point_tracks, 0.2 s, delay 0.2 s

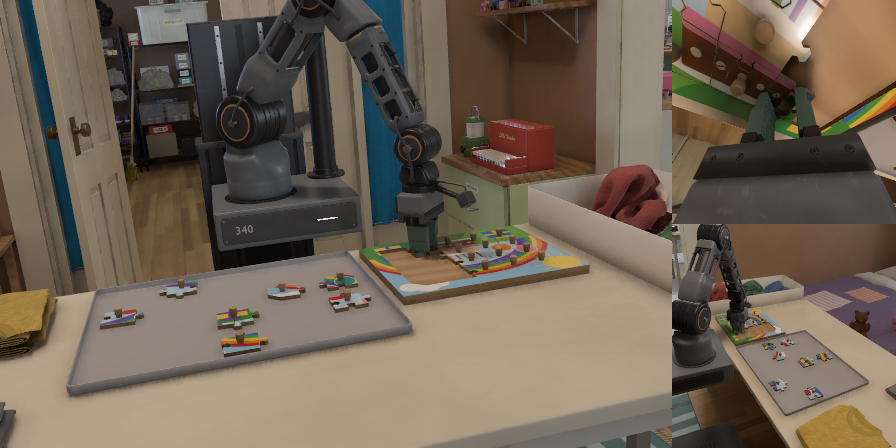R 168 34 1321, 9 96 27, -52 27 -81, 27. Base. Camera 424, -9 -96 -26
0: (418.9, 179.9, 1.288)
1: (427.5, 237.4, 1.340)
2: (417.3, 244.7, 1.302)
base: (0.000, 0.000, 0.000)

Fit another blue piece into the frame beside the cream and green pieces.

0: (416.5, 170.2, 1.279)
1: (425.6, 228.6, 1.330)
2: (414.7, 235.6, 1.293)
